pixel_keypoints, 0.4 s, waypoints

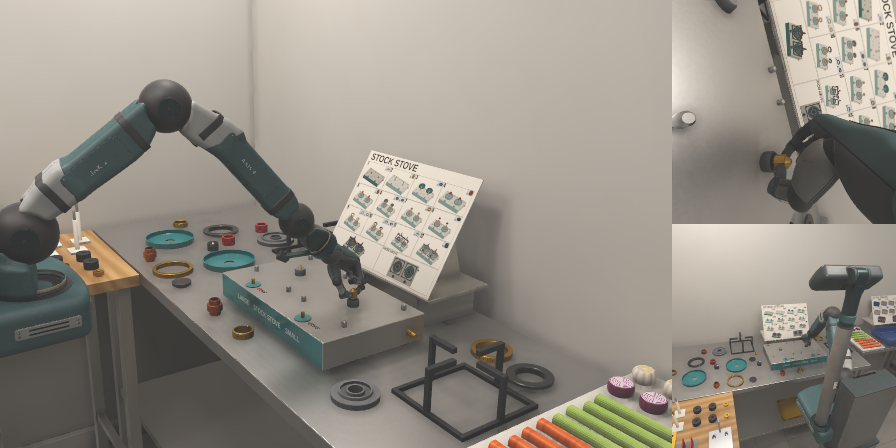R 46 165 1531, 35 94 1, 60 -23 76, 5, tips 18 32 106, 18 60 108, 6 45 63. Base. Camera 695, 1 -96 -29

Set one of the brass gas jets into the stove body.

R513531490515610504521607498t500504498i501493496m500500500 B500500500
